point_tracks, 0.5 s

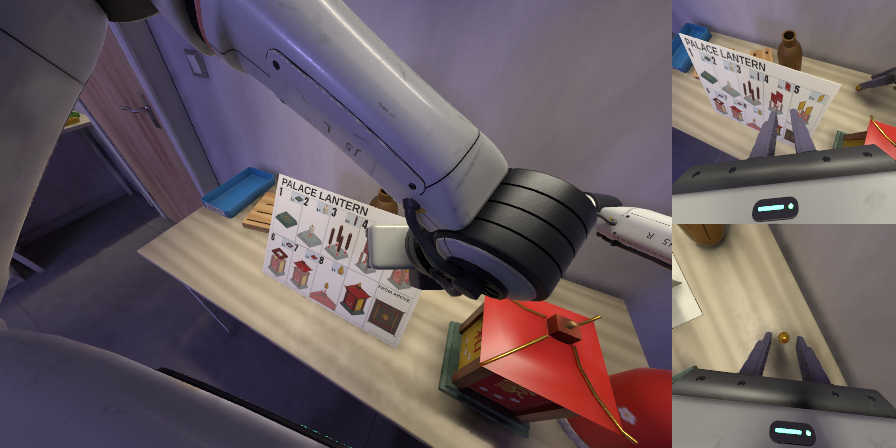R 423 91 636, -15 45 88, 89 -32 32, 45. L 100 49 390, 0 16 99, 100 -1 0, 24. Base. Camera 586, 0 -70 -71
0: (521.2, 238.5, 0.530)
1: (476.0, 259.2, 0.625)
2: (491.7, 250.8, 0.646)
10: (418.2, 246.9, 0.271)
11: (405.4, 250.9, 0.390)
12: (380.1, 251.1, 0.389)
base: (0.000, 0.000, 0.000)

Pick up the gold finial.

0: (510.6, 246.0, 0.560)
1: (468.9, 264.7, 0.656)
2: (484.2, 256.5, 0.676)
